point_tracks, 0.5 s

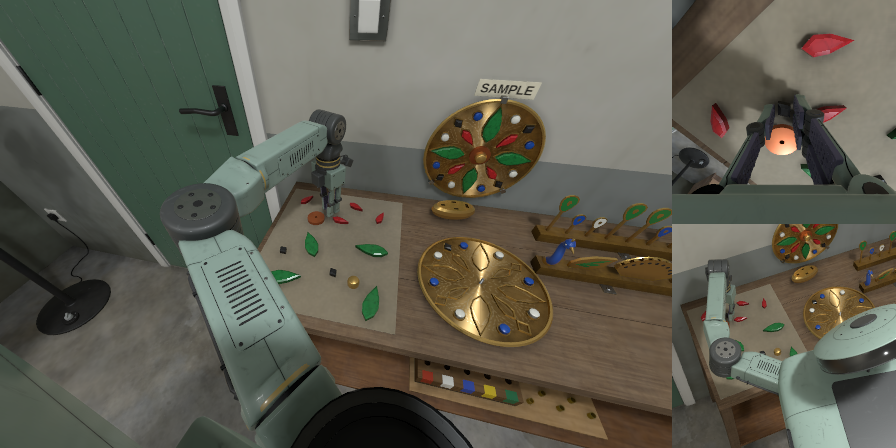R -21 -53 768, 0 71 70, 67 52 -53, 23. Base. Camera 1305, 0 -72 -70
0: (327.4, 171.8, 0.683)
1: (323.5, 202.1, 0.779)
2: (333.0, 209.1, 0.756)
base: (0.000, 0.000, 0.000)

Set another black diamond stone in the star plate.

0: (327.4, 171.7, 0.683)
1: (325.1, 203.2, 0.775)
2: (331.4, 207.9, 0.760)
